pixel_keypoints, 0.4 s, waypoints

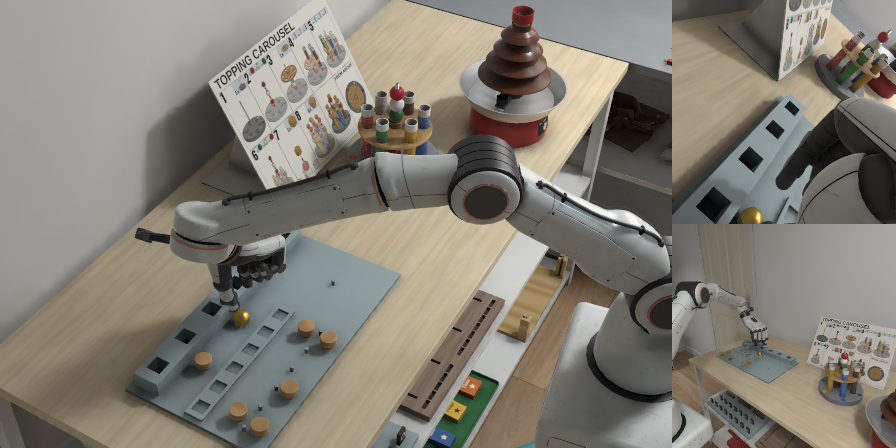R -166 115 1702, 1 75 66, 36 -62 70, 21, tips 22 37 177, 22 96 178, 9 61 105, -14 57 93, -30 55 85. Base. Camera 1290, 0 -76 -66

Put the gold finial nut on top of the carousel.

R396536500396622501405601499t500500500i499499500m500500500r500500499l500500500 B500500500
